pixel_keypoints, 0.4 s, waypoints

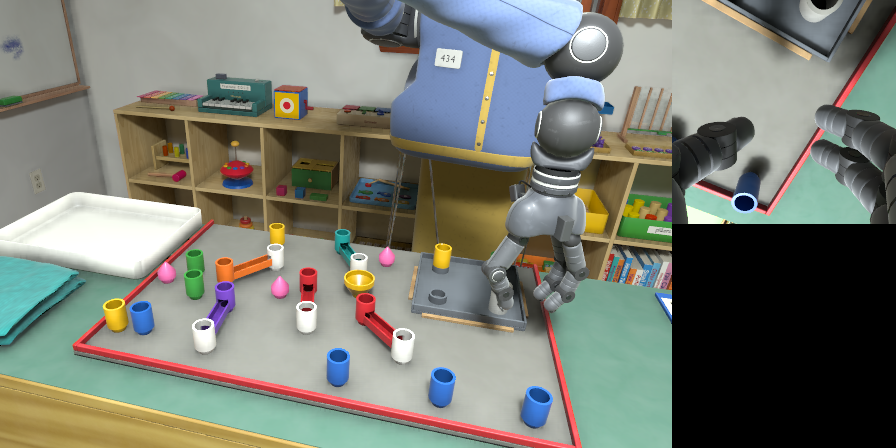R 294 110 744, -2 89 45, 98 -6 17, 46, tips 0 -35 176, 15 34 178, -15 33 178. Base. Camera 548, 3 -90 -44

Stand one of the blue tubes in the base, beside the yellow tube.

R727566343686685351726675357t500500500i500500499m500501500 B500500500
